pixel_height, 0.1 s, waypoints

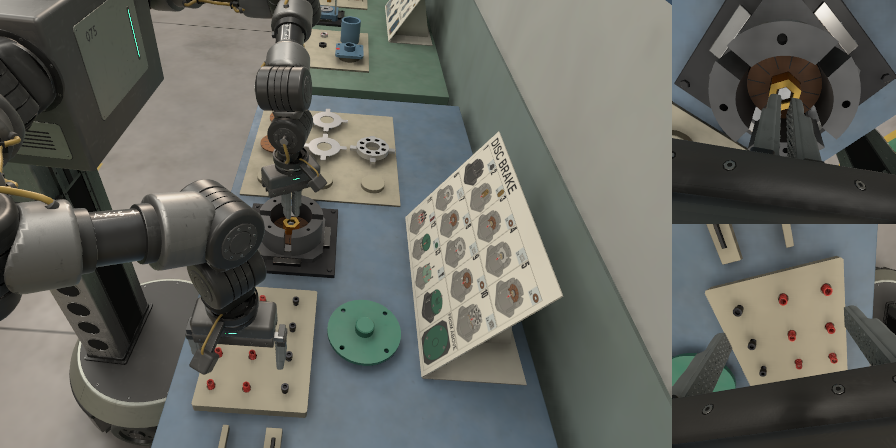R -105 654 366, 0 100 0, -100 0 4, 110. L -53 684 734, 0 100 0, -89 0 -47, 8. Base. Camera 769, 4 70 71, 100 -6 0

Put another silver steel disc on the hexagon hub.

R240356116500502500500 L293195108500500500503 B500500500
